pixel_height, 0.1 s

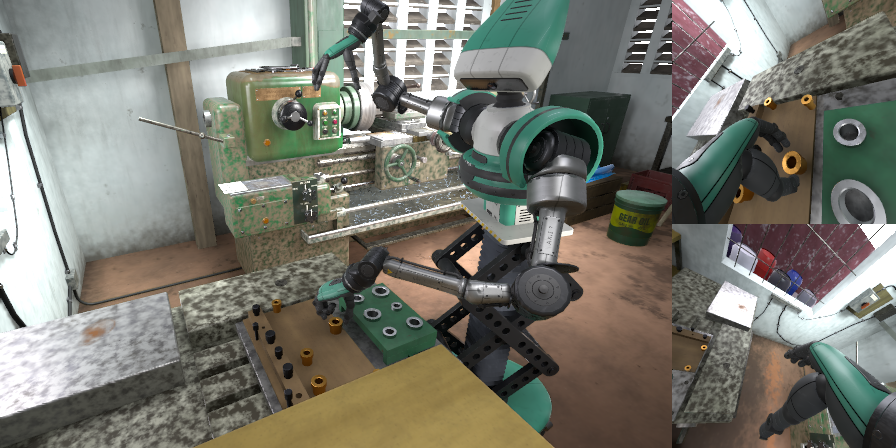R 4 97 1168, 0 100 0, -99 0 -11, 96, tips 15 -12 123, 21 106 124, 4 106 125, -13 107 122, -28 104 102. L -5 627 800, 0 100 0, 88 0 -48, 43, tips 15 -18 124, 24 -76 125, 6 -76 125, -10 -40 66, -21 -39 60. Base. Camera 683, 0 42 91, 100 1 0

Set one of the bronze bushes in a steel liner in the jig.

R336085586 L335319043500500500491t500496500i500504500m500504500r500501500l500500499 B500500500
